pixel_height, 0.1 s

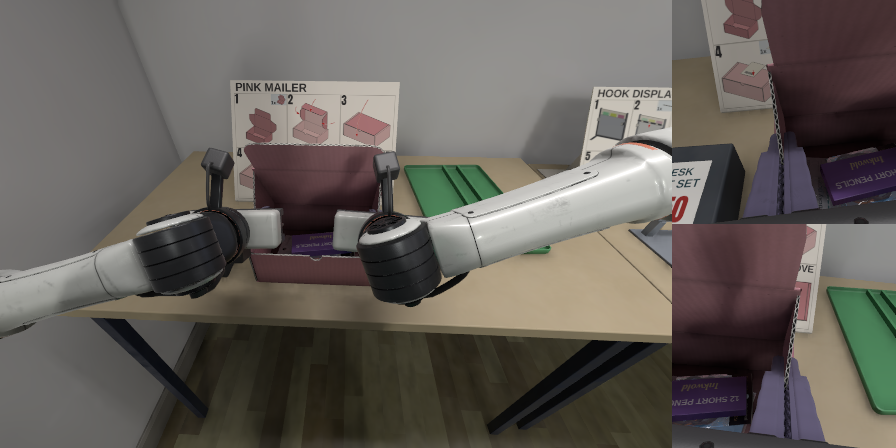R 72 308 386, 7 50 86, 99 3 -9, 2. L -136 308 396, 2 50 87, 100 -3 0, 2. Base. Head 0 40. Camera 425, 0 64 77, 100 0 0

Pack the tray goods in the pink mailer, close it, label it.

R375219111507498498498 L265215113508504501498 B500500500
